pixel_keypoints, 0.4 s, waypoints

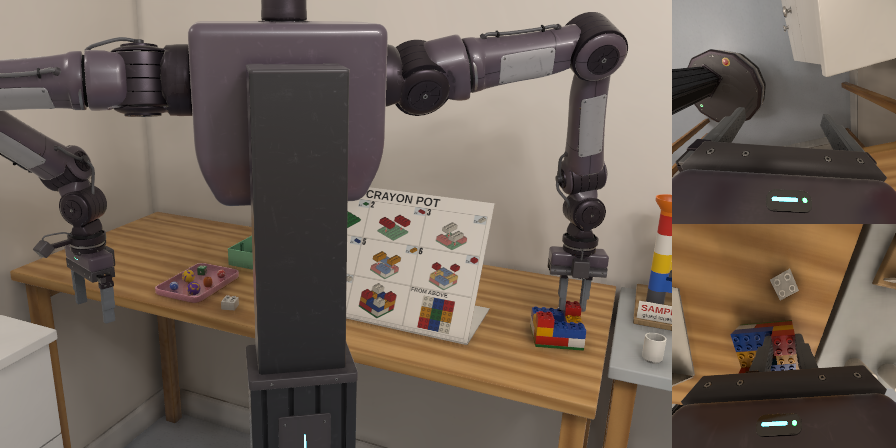R 500 170 1414, 0 95 31, 99 5 -15, 30. L -477 163 1319, -1 95 31, -70 -23 68, 110. Base. Camera 663, 1 -95 -31

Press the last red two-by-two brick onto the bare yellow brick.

R740539501718617501749620500 L253535500245605500275636500 B500500500
